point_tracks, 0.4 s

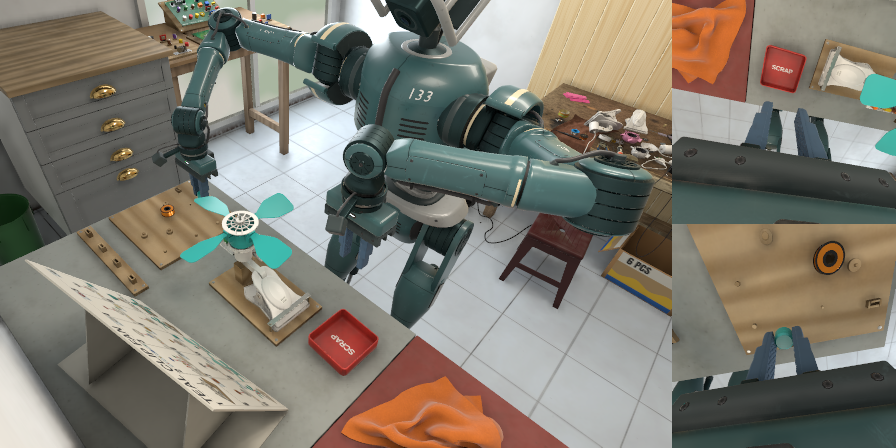R -352 -81 1146, -7 75 66, -74 -48 47, 21. L 31 53 754, -8 74 67, -73 -50 46, 29. Base. Camera 1615, 7 -74 -67
0: (193.5, 152.9, 1.067)
1: (205.0, 195.5, 1.137)
2: (195.6, 188.5, 1.156)
10: (361.3, 199.8, 0.673)
11: (342.6, 246.5, 0.765)
12: (363.9, 261.5, 0.742)
base: (0.000, 0.000, 0.000)

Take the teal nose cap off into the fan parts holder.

0: (196.2, 171.1, 1.110)
1: (204.7, 209.4, 1.184)
2: (200.1, 205.9, 1.194)
10: (361.2, 199.9, 0.673)
11: (342.6, 246.6, 0.765)
12: (363.9, 261.6, 0.742)
